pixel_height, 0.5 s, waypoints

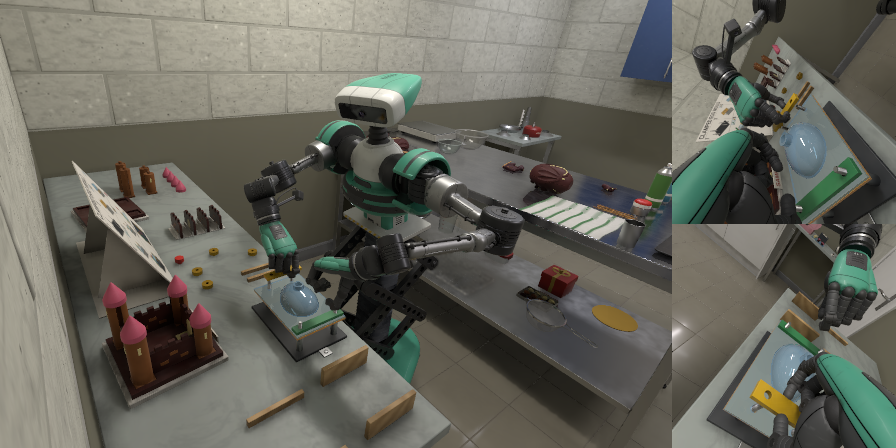R -91 564 825, 0 100 1, 60 1 -80, 9, tips 17 30 107, 18 62 109, 6 45 62, -10 43 56, -22 41 51. L 2 531 686, -40 91 -12, 61 16 -78, 16, tips 17 -26 107, 17 -69 108, 6 -44 74, -10 -40 66, -21 -39 60. Base. Camera 658, 3 45 89, 100 -7 0

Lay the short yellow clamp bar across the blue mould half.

R282275087494496497491t499506496i502489495m500499501r500499500l501499501 L319299127500500500499t500501500i500500500m500500499r500500500l500500499 B500500500
